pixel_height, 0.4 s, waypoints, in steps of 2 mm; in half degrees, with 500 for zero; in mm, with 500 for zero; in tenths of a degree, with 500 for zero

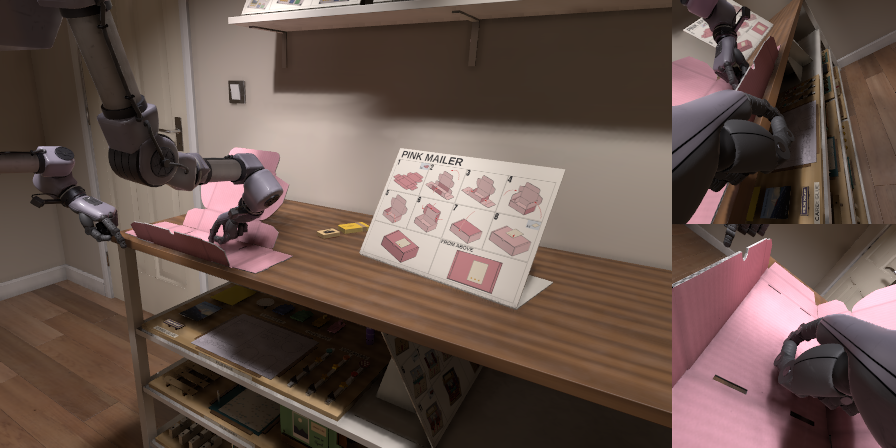R -275 415 1126, -10 99 8, -76 -13 64, 0, tips 33 78 94, 26 110 121, 5 41 64, -11 37 59, -27 36 54. L -604 412 1128, 17 98 -2, -97 17 16, 0, tips 33 -78 94, 26 -110 121, 5 -40 64, -11 -38 58, -27 -36 54. Base. Camera 1217, 1 29 96, 100 -2 0

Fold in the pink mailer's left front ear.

R229253396497500496500i498481505m500500500r500500500l500500501 L102246401500500500500t501500501i500500500m500500500r500500500l500500501 B500500500
